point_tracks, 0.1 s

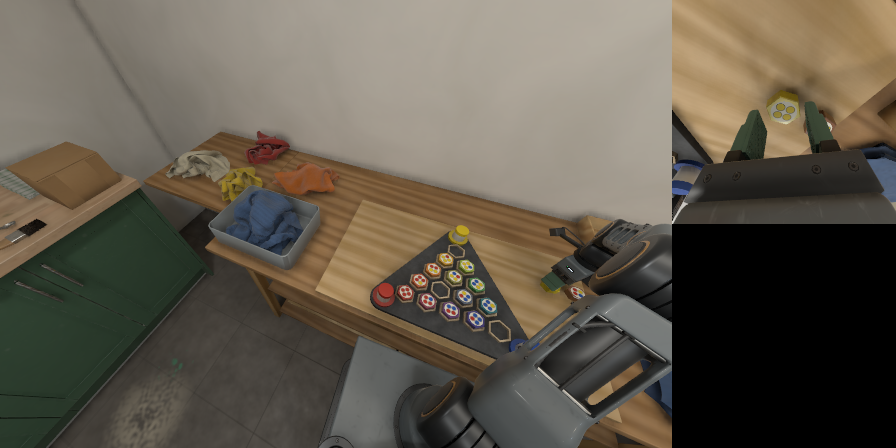R 625 158 629, 0 65 76, 96 -22 19, 49. Base. Camera 635, 0 -65 -76
0: (595.4, 256.1, 0.538)
1: (548.2, 282.5, 0.623)
2: (567.0, 276.0, 0.636)
base: (0.000, 0.000, 0.000)

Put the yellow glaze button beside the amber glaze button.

0: (592.3, 258.0, 0.545)
1: (546.0, 283.9, 0.629)
2: (564.7, 277.4, 0.642)
